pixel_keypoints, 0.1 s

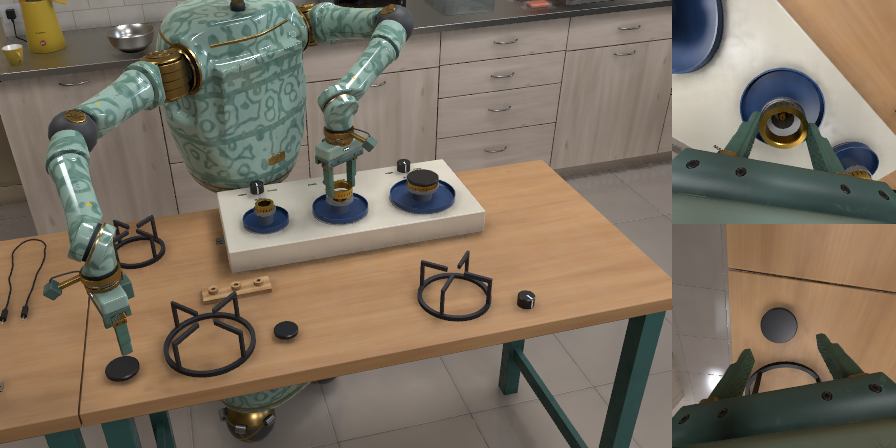R -408 206 1316, 4 84 54, -56 -43 71, 81. L 11 -90 1679, 3 85 53, -74 38 -56, 58. Base. Camera 947, -4 -85 -53

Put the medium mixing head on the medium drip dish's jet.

R269615511292712510273667509 L502374500493449502513435498 B500500500
